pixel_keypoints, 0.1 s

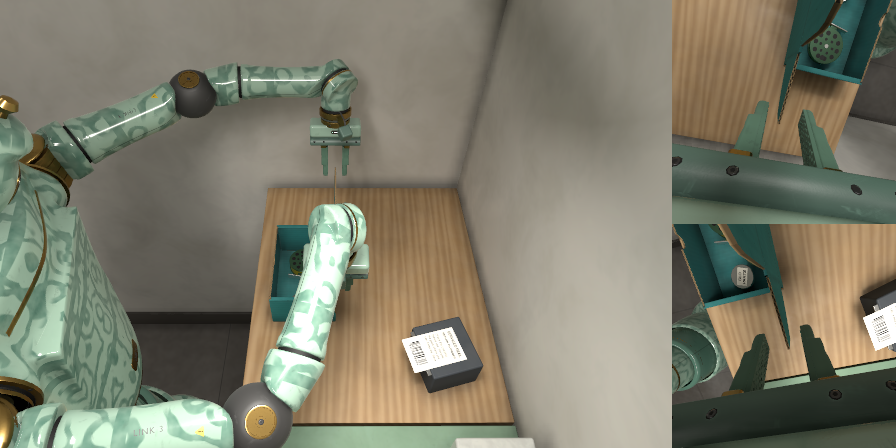R 0 114 911, -1 51 86, 100 1 0, 34. L -2 -128 1118, -1 80 60, -100 0 -1, 33. Base. Camera 986, 1 -66 -75

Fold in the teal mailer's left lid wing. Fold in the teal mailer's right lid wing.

R499545499485587500513587500 L498346500 B500500500
